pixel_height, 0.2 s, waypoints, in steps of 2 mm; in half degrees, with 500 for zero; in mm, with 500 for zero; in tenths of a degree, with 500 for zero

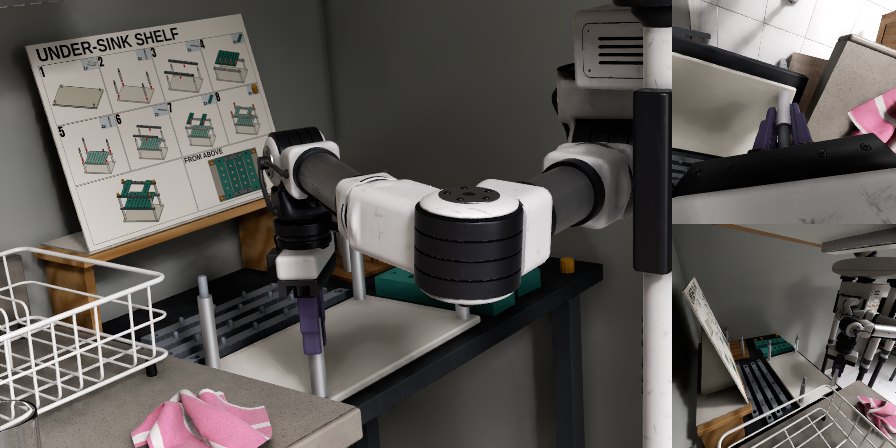R -66 459 1223, 0 100 0, -19 0 -98, 18. Base. Camera 1406, -2 25 97, 100 9 0

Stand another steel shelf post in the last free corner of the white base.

R314341472501500500482 B500500500
